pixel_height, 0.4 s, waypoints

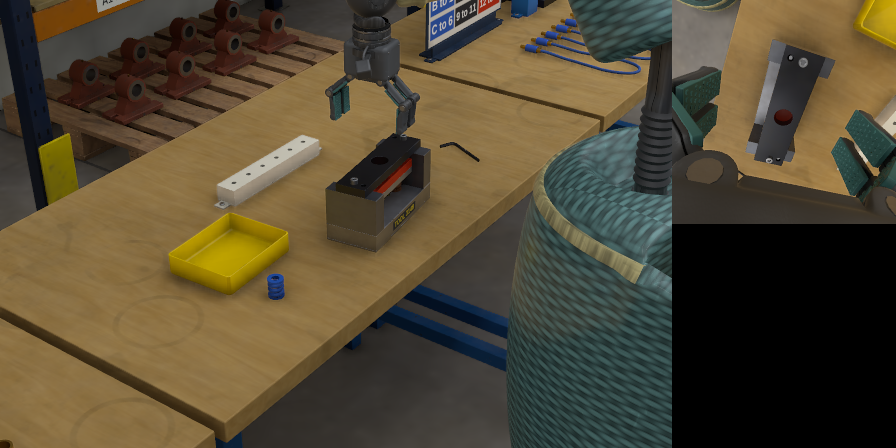R 40 826 1724, 0 100 0, -87 0 49, 112. Base. Camera 1051, -1 51 86, 100 3 0

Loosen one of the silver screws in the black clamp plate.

R362132211500551500462 B500500500
